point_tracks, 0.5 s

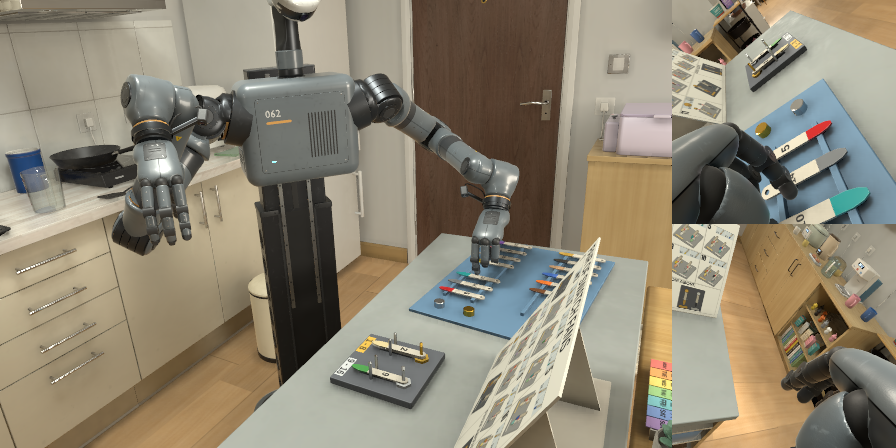R -262 -3 858, 8 93 35, 28 31 -91, 96, tips 17 -13 122, 29 106 123, 6 107 125, -18 107 121. L 353 100 1246, 8 94 34, 45 -33 83, 14, tips 17 -25 123, 25 -68 125, 6 -44 75, -13 -40 66. Base. Camera 596, -7 -94 -34
0: (162.9, 149.6, 0.817)
1: (176.7, 210.8, 0.911)
2: (177.1, 232.5, 0.805)
3: (0.017, -0.013, 0.122)
4: (0.029, 0.106, 0.123)
5: (0.006, 0.107, 0.125)
6: (-0.018, 0.107, 0.121)
10: (482.7, 217.6, 1.206)
11: (483.4, 261.9, 1.260)
12: (480.3, 267.5, 1.232)
13: (0.017, -0.025, 0.123)
14: (0.025, -0.068, 0.125)
15: (0.006, -0.044, 0.075)
16: (-0.013, -0.040, 0.066)
base: (0.000, 0.000, 0.000)

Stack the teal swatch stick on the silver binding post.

0: (162.8, 149.6, 0.817)
1: (176.6, 210.7, 0.911)
2: (177.0, 232.5, 0.806)
10: (482.1, 228.1, 1.213)
11: (482.8, 271.6, 1.267)
12: (479.7, 277.4, 1.239)
13: (0.017, -0.026, 0.123)
14: (0.026, -0.068, 0.125)
15: (0.006, -0.044, 0.074)
